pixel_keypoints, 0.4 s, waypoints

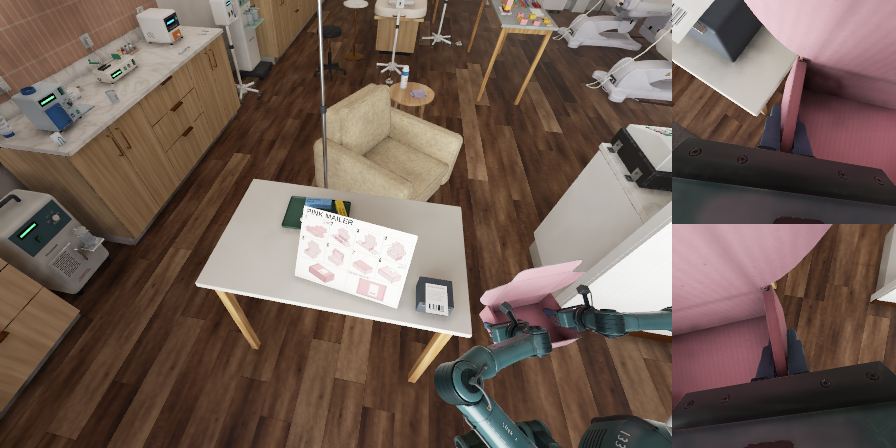R 747 303 1060, -11 13 99, 98 -16 13, 9. L 522 342 1030, -11 13 99, 98 -15 13, 9. Base. Camera 1929, 0 -64 -76

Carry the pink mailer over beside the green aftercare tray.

R742637499709629500714628499 L676661500655649499649650500 B481543467
